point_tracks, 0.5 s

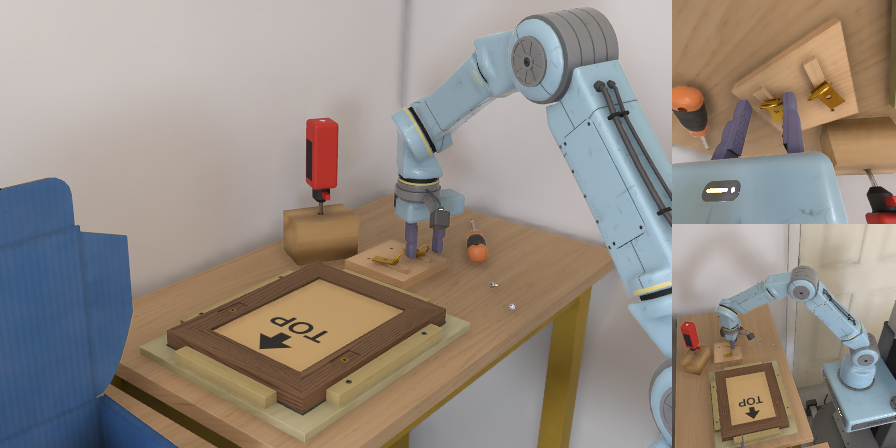R 123 40 1322, -2 93 37, -88 15 -44, 38. Camera 543, 2 -93 -37
0: (417.8, 175.7, 1.278)
1: (428.7, 245.2, 1.335)
2: (397.6, 251.4, 1.310)

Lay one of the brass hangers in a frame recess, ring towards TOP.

0: (417.5, 176.1, 1.278)
1: (424.4, 246.3, 1.332)
2: (401.4, 250.9, 1.313)
